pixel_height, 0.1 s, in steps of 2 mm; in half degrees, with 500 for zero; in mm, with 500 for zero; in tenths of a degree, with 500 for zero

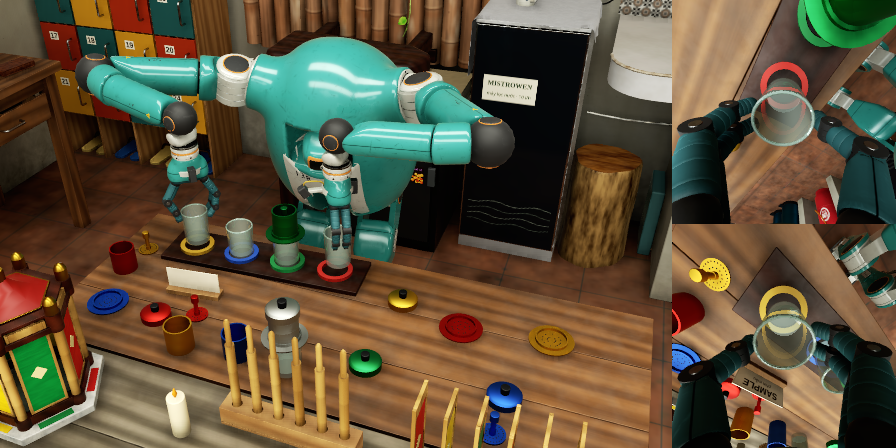R -344 853 1384, 0 100 0, 89 0 45, 53, tips 0 -35 145, 12 35 146, -12 34 146. L -13 851 1281, -1 100 0, -15 0 99, 52, tips 0 35 145, 12 -35 147, -12 -34 146. Base. Camera 1723, -1 54 84, 100 2 0

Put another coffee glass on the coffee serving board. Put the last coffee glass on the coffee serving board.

R193214430500500500485t500513497i500489498m500490498 L334238430500500500485t500486497i500512498m500511498
